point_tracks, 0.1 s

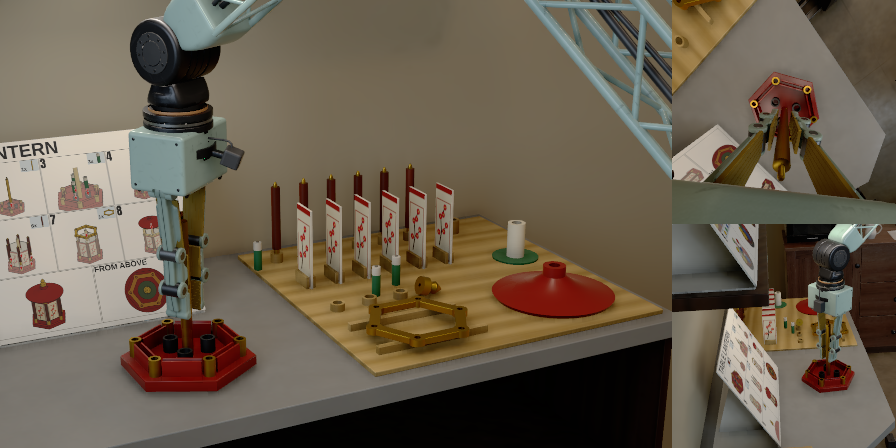R -205 98 1519, -1 94 33, -38 30 -87, 24. Camera 675, 0 -95 -31
0: (180.9, 211.5, 1.479)
1: (192.1, 289.4, 1.538)
2: (175.8, 301.1, 1.500)

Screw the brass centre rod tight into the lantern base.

0: (180.8, 211.4, 1.479)
1: (192.8, 288.6, 1.541)
2: (175.0, 301.9, 1.497)
